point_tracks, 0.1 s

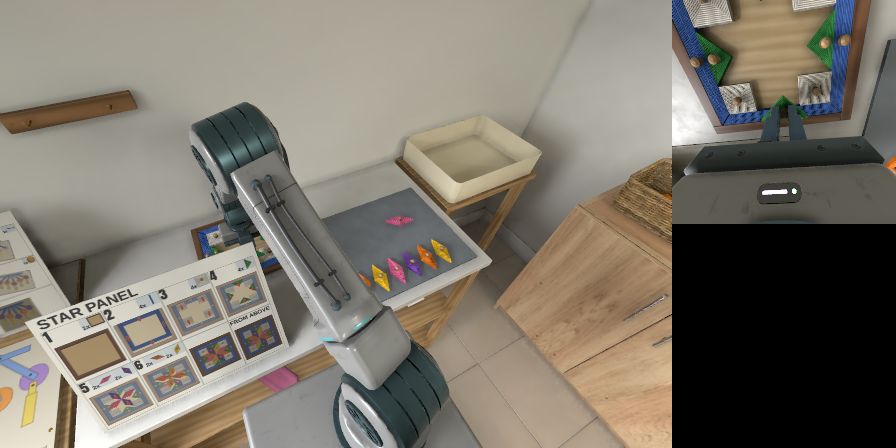R -252 78 902, 0 66 75, 91 -32 28, 11. Base. Camera 798, 0 -66 -75
0: (239.4, 222.5, 0.811)
1: (243.7, 251.3, 0.897)
2: (254.2, 247.7, 0.906)
base: (0.000, 0.000, 0.000)

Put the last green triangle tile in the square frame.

0: (234.9, 225.1, 0.815)
1: (241.4, 253.1, 0.902)
2: (248.2, 250.5, 0.908)
